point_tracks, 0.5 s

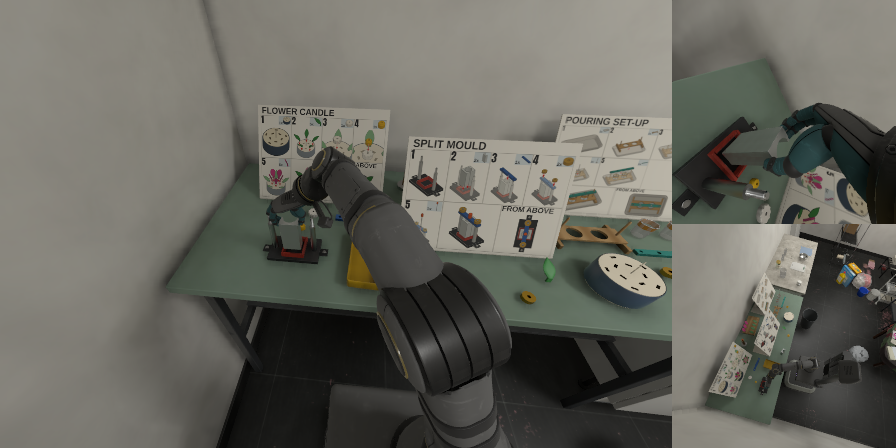R -113 -7 619, -1 46 89, -100 -6 2, 40, tips 12 15 104, 20 67 105, 5 67 105. Base. Camera 553, 0 -72 -69
0: (279.7, 192.2, 0.513)
1: (300.9, 221.1, 0.618)
2: (276.6, 219.5, 0.620)
3: (0.012, 0.015, 0.104)
4: (0.020, 0.067, 0.105)
5: (0.005, 0.067, 0.105)
base: (0.000, 0.000, 0.000)

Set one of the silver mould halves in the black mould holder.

0: (279.8, 195.6, 0.522)
1: (298.1, 223.4, 0.627)
2: (280.0, 222.0, 0.629)
3: (0.015, 0.047, 0.094)
4: (0.019, 0.050, 0.102)
5: (0.004, 0.052, 0.101)
